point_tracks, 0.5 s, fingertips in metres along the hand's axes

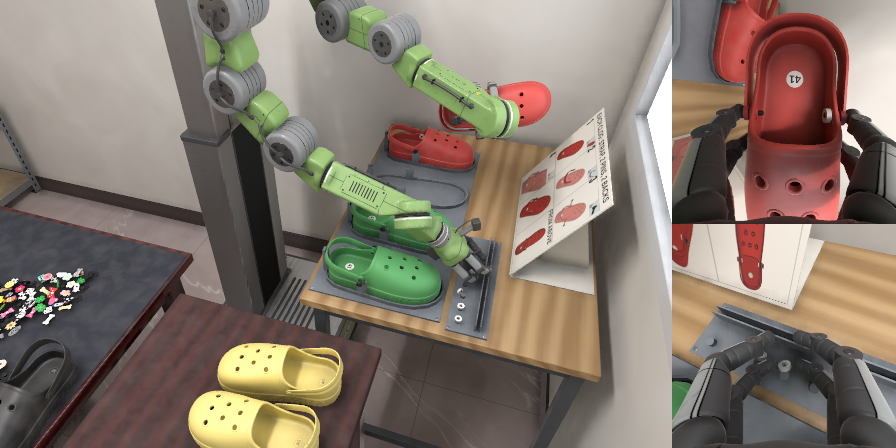R 343 102 1191, 71 48 51, 8 67 -74, 20, tips 18 -17 146, 18 18 147, -18 18 146, -18 -18 146. L 391 -290 1294, 19 -26 95, -13 -96 -24, 111, tips 18 74 145, 18 -52 152, -18 -43 148, -18 64 144. Base. Camera 898, -3 -75 -66
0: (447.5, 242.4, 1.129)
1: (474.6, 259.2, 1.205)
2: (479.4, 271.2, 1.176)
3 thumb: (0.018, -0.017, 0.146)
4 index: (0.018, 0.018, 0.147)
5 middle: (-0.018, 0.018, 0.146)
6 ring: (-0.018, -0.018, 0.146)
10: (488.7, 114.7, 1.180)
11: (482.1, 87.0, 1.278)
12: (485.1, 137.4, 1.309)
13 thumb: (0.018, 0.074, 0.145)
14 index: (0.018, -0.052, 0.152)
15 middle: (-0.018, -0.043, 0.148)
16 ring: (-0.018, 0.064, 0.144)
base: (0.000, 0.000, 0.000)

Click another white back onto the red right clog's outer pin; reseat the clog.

0: (447.3, 243.1, 1.129)
1: (474.9, 261.1, 1.202)
2: (478.7, 270.5, 1.180)
3 thumb: (0.018, -0.013, 0.146)
4 index: (0.018, 0.013, 0.147)
5 middle: (-0.018, 0.014, 0.147)
6 ring: (-0.018, -0.013, 0.146)
10: (488.7, 114.7, 1.180)
11: (482.2, 89.9, 1.280)
12: (484.9, 134.4, 1.307)
13 thumb: (0.018, 0.015, 0.147)
14 index: (0.019, 0.021, 0.130)
15 middle: (-0.018, 0.020, 0.119)
16 ring: (-0.018, -0.018, 0.120)
